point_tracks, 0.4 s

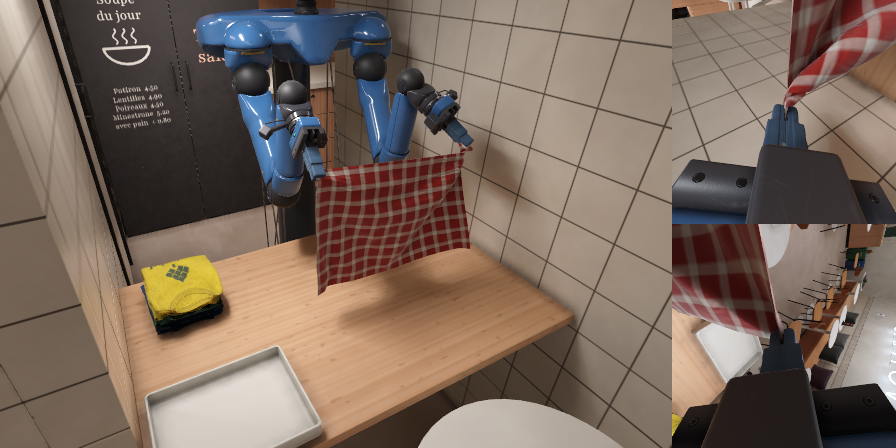R -41 -111 932, 29 88 -38, 32 -46 -83, 2. L 342 -216 1110, 62 76 -17, -17 34 92, 2. Base. Camera 829, 1 -86 -52
0: (302.4, 129.6, 0.977)
1: (315.2, 175.5, 0.941)
2: (318.0, 170.0, 0.923)
10: (434.7, 108.2, 1.130)
11: (463.1, 143.0, 1.120)
12: (466.9, 138.7, 1.100)
base: (0.000, 0.000, 0.000)

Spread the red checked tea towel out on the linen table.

0: (302.0, 129.5, 0.977)
1: (315.0, 175.1, 0.940)
2: (317.6, 170.0, 0.924)
10: (434.7, 108.4, 1.130)
11: (463.3, 143.0, 1.119)
12: (466.8, 139.0, 1.100)
